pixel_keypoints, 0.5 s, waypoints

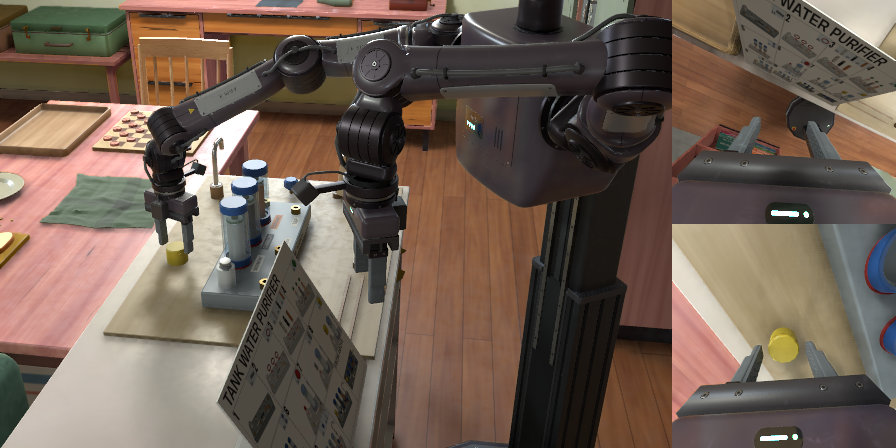R -345 41 1719, 1 88 48, 85 25 -46, 61. L 44 73 1070, 0 87 49, -21 -48 85, 66. Base. Camera 922, 0 -87 -49

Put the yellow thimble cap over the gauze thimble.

R335456502327523501353537503 L533461500 B500500500
